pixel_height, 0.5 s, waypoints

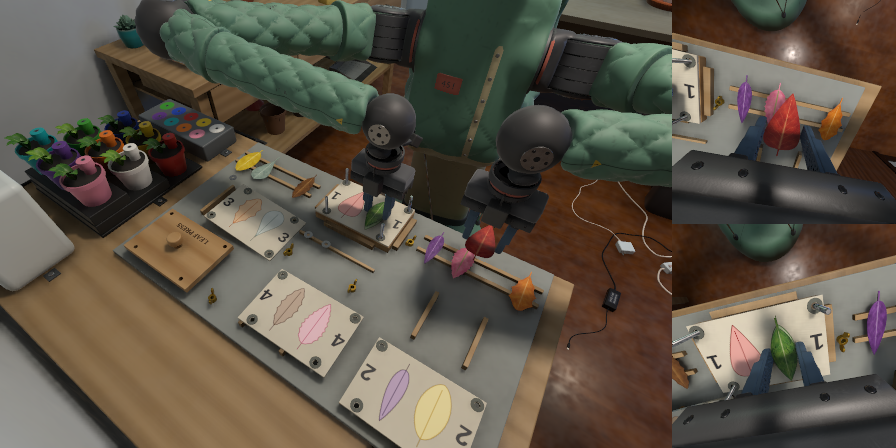R 85 544 518, 0 100 1, 83 1 -55, 33. L 260 495 399, 0 100 0, 83 0 -56, 48. Camera 598, 0 75 66, 100 0 0

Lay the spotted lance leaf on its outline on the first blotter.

R377210047500500500510 L484237103500500500499
